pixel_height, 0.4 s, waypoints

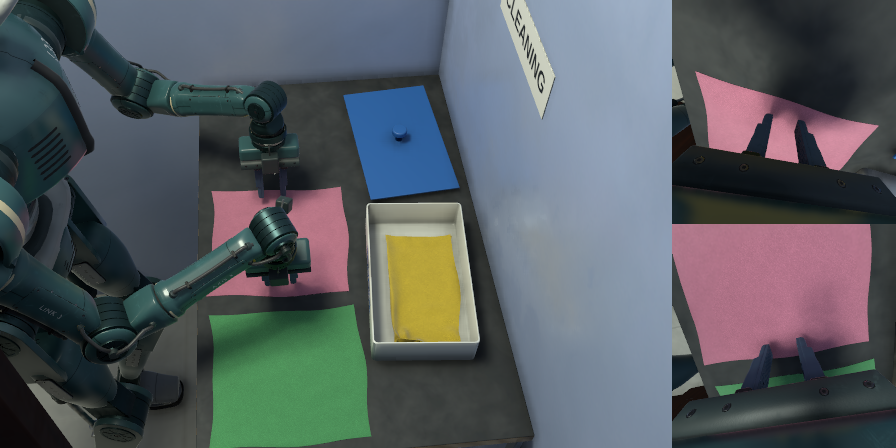R -96 1172 761, -1 98 22, 99 -1 10, 35. L -122 1175 970, 0 99 -16, 99 2 11, 32. Base. Camera 1206, 0 80 60, 100 0 0

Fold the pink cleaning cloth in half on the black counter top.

R275282009500504501500 L277196008500505500500 B500500500
